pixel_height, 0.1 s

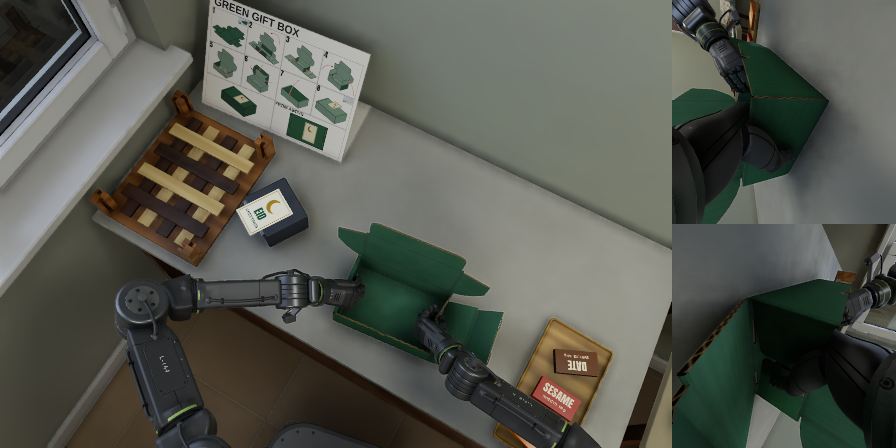R 225 1284 294, 34 59 73, -94 18 29, 3, tips 13 27 105, 19 45 106, 4 41 104, -10 36 100, -24 42 92. L 28 1293 363, 20 82 54, -93 -3 38, 4, tips 11 -31 103, 17 -48 104, 3 -48 104, -10 -49 101, -23 -48 92. Base. Camera 1316, 0 93 38, 100 0 0

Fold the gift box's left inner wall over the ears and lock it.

R434316036500500500514t499492499i500511500m500510500r499510501l499513501 L347288021500500500496t506474486i500512495m500507497r500502499l500502499 B500500500
